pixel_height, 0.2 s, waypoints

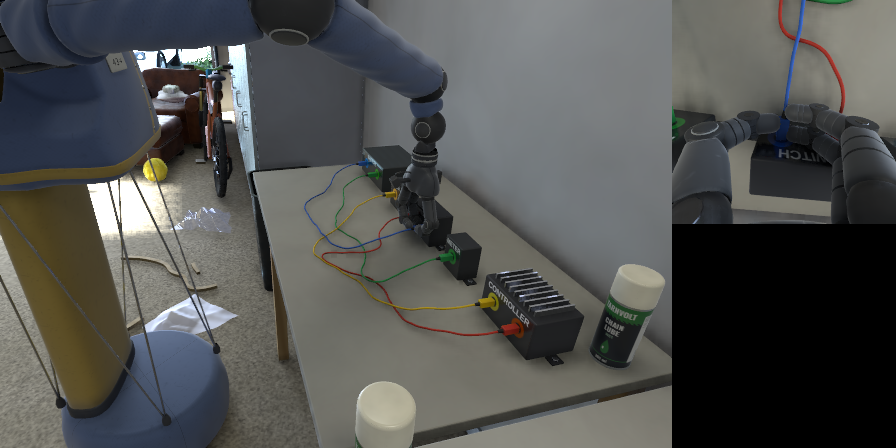R 205 533 972, -1 100 0, -33 0 94, 4, tips 0 -15 158, 15 10 158, -15 13 160. Base. Camera 571, 0 47 88, 100 -1 0

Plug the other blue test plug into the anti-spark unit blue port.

R415230036500500500496t500518489i500487493m500484490 B500500500
